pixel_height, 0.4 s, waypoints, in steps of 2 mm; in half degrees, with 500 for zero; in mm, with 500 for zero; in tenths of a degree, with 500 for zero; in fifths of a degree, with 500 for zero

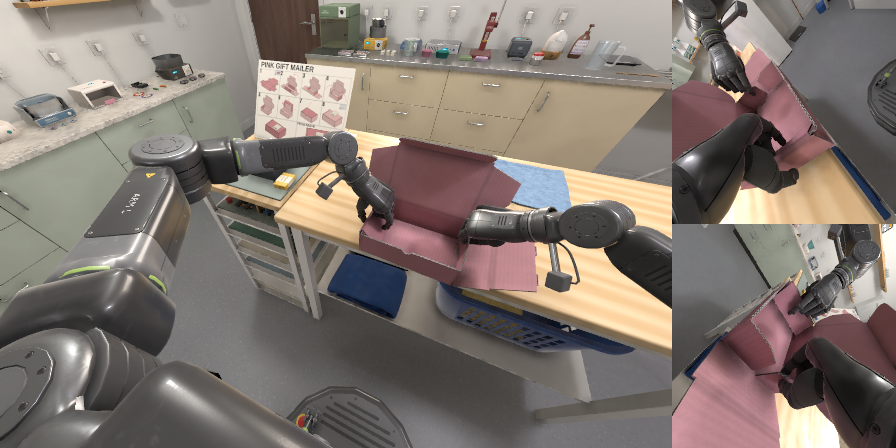R 305 450 348, 8 92 38, -90 -9 42, 0, tips 11 44 121, 16 55 124, 7 45 63, -10 43 56, -22 42 51. L 89 456 423, 3 99 14, -89 -4 46, 24, tips 15 -21 125, 15 -76 125, 6 -44 73, -10 -40 66, -22 -39 59. Base. Head 24 44. Camera 1354, -2 74 68, 100 3 0

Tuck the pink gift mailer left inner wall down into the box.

R468241451500500499500t506521489i506473486m500500501r500499500l500500500 L372221448500500499494t500491500i500498501m500500501r500501500l500500500
